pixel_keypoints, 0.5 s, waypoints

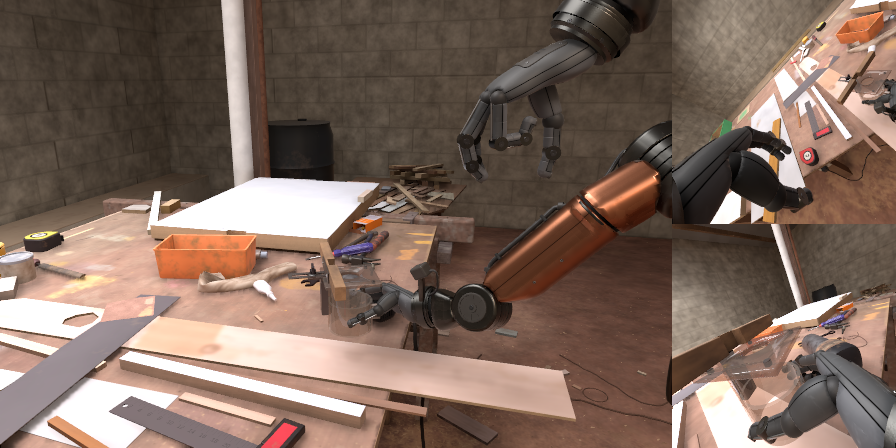R 27 145 811, -93 35 5, -5 -29 95, 71, tips 13 -2 105, 17 82 105, 3 81 105, -11 80 102. L 168 -54 462, 4 95 30, 100 -3 -4, 47, tips 13 -9 105, 20 -67 106, 5 -70 105, -9 -34 56. Camera 1175, -1 -96 -28

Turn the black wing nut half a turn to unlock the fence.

R625585458575657421552624404t500539496i500477500m501488500r501495500 L651251574663432584632438563t500484500i500516500m500517500r500500500
